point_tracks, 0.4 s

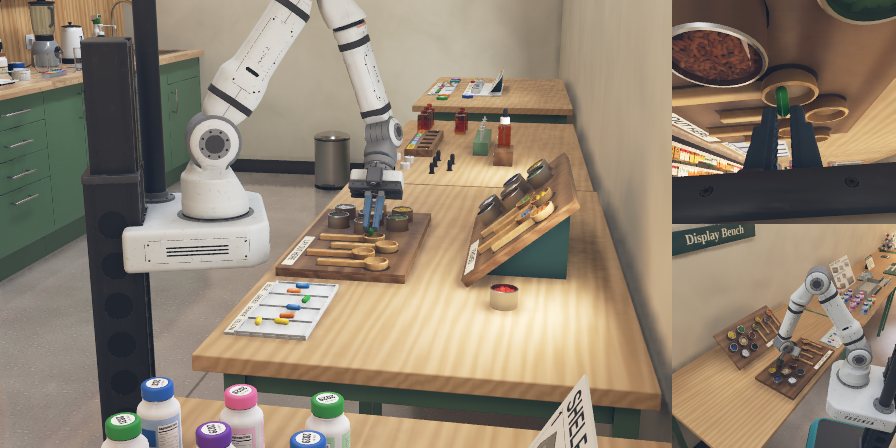R 73 0 1856, -14 88 -45, 98 5 -21, 9. Base. Camera 541, -1 -97 -26
0: (377.0, 173.9, 1.910)
1: (363.1, 222.8, 1.860)
2: (377.0, 223.5, 1.853)
base: (0.000, 0.000, 0.000)

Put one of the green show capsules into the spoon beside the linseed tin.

0: (376.6, 177.5, 1.908)
1: (362.8, 226.6, 1.858)
2: (376.5, 227.3, 1.851)
